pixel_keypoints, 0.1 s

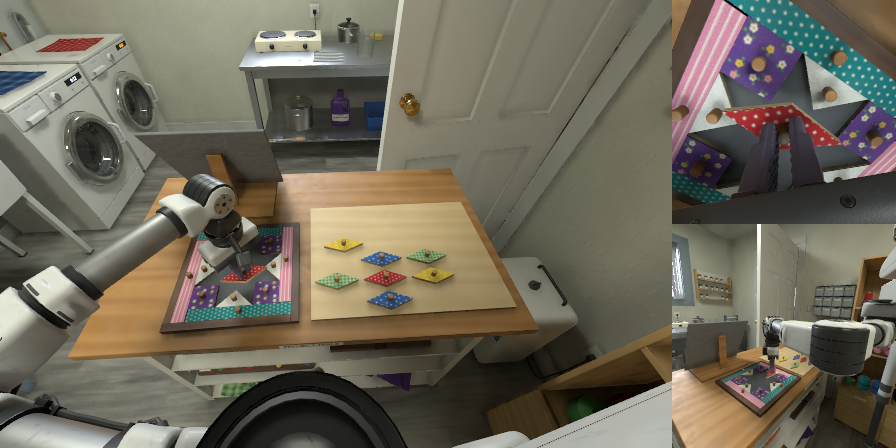R -215 105 642, 0 68 73, -63 57 -53, 11. Base. Camera 1438, 0 -68 -74

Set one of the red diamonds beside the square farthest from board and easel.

R370511511392557507385565515 B500500500
